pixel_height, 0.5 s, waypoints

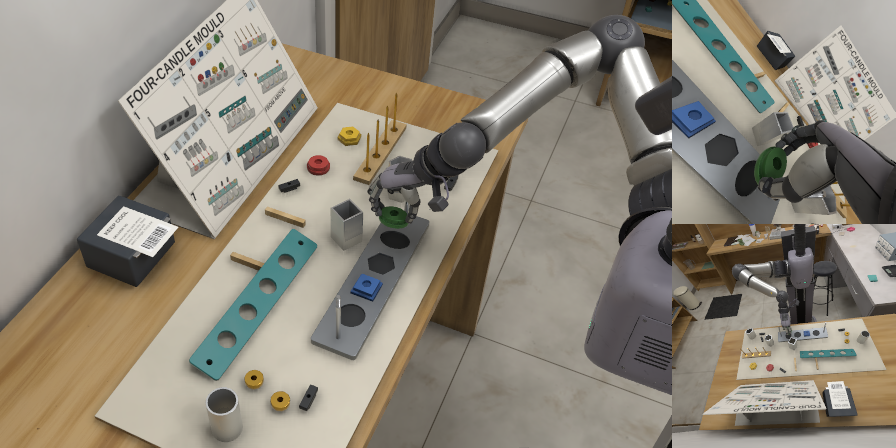R 99 967 954, 0 100 0, -90 0 44, 40, tips 12 12 104, 20 64 105, 5 66 105, -9 36 47. Base. Camera 1063, 0 72 69, 100 0 0

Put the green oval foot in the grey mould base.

R395228049500500499485t501511499i499496500m500493499r500500500 B500500500
